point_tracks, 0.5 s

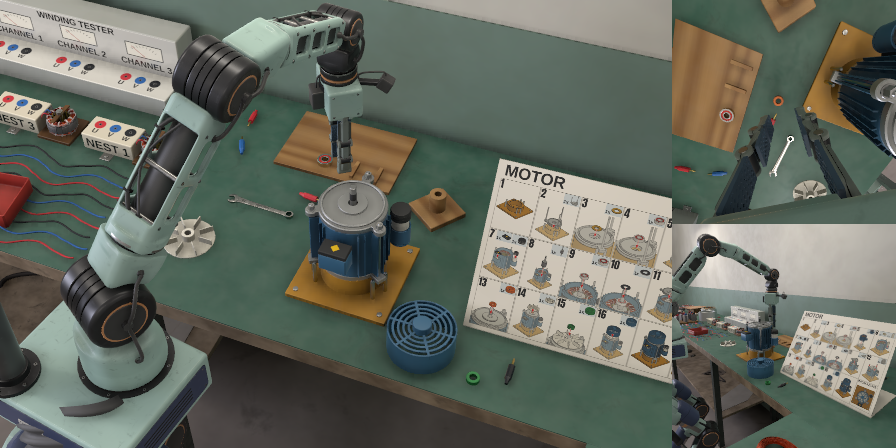R 9 -127 1786, 2 69 73, 24 70 -67, 35. Camera 1358, -2 -69 -73
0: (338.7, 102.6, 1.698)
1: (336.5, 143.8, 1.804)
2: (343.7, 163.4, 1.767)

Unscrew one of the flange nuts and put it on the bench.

0: (359.5, 92.2, 1.591)
1: (366.0, 140.7, 1.689)
2: (353.6, 152.9, 1.668)
